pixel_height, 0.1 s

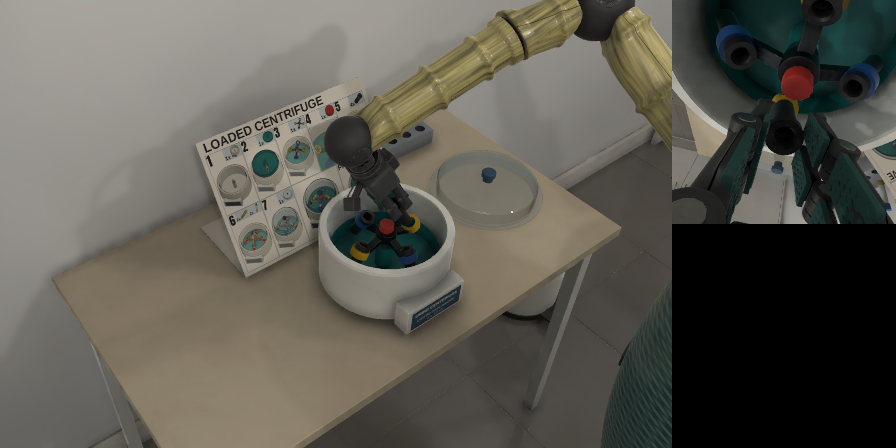R 121 947 1060, 39 87 31, -60 -2 80, 28. Base. Camera 1146, 1 69 72, 100 -1 0

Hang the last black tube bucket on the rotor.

R394201192499500499472 B500500500
